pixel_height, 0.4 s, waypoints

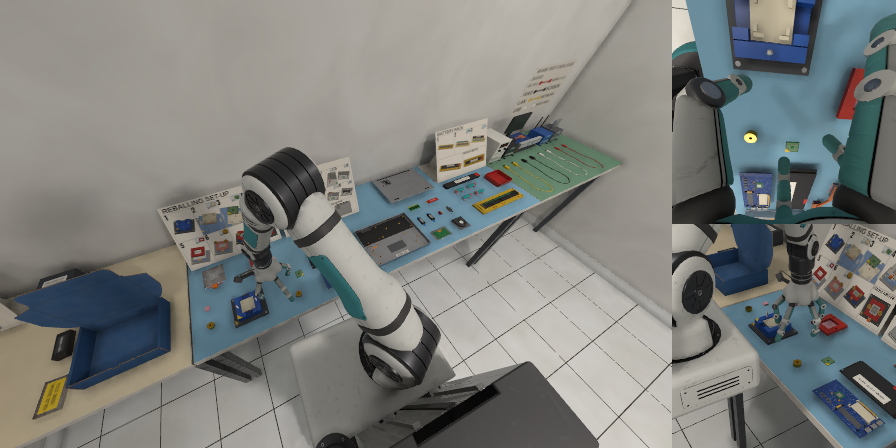R -251 828 395, -2 100 1, 39 -1 92, 112, tips 0 -68 147, 113 -37 129, 36 50 146, -37 50 147, -112 -37 130. Base. Camera 916, 0 77 64, 100 0 0

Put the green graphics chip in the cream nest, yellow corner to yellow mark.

R289269085500546499469t500513500i500500500m489484499r511485499l500500500 B500500500
